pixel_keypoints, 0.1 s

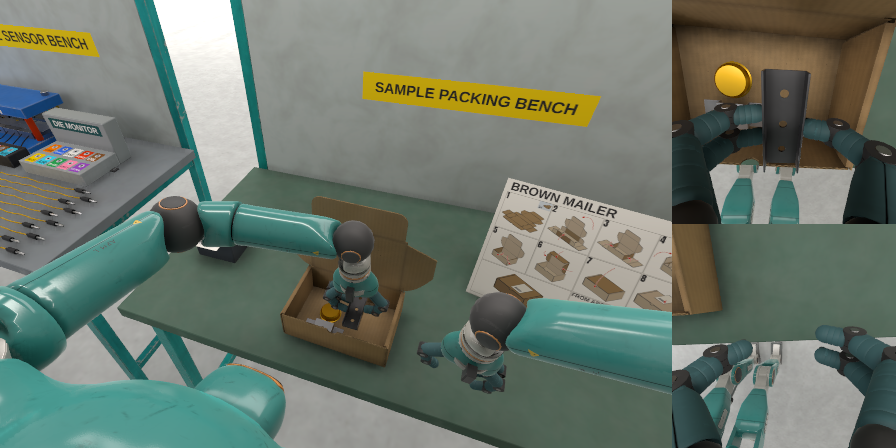R 211 264 655, 1 60 80, 93 28 -22, 57, tips 0 -38 135, 12 36 136, -12 36 136. L 46 186 801, 7 66 74, 94 20 -27, 29, tips 0 23 129, 12 -24 130, -12 -24 130. Base. Camera 752, -1 -76 -65

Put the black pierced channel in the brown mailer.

R635686501596707500636729502t500500500i500500500m500500500 L518601551528645548513639543t500490496i500508497m500508497 B500500500
